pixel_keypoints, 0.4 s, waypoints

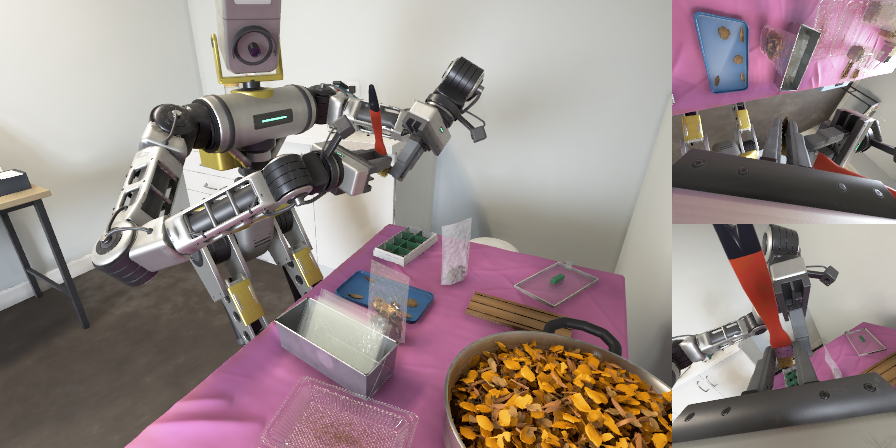R 78 -120 711, 71 -26 65, 68 50 -54, 25. L 118 -98 730, -56 83 7, -48 -25 -84, 8. Base. Camera 520, -4 -91 -42

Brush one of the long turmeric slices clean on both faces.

R494417502534396498548408506 L597342500559419503562425497 B500500500
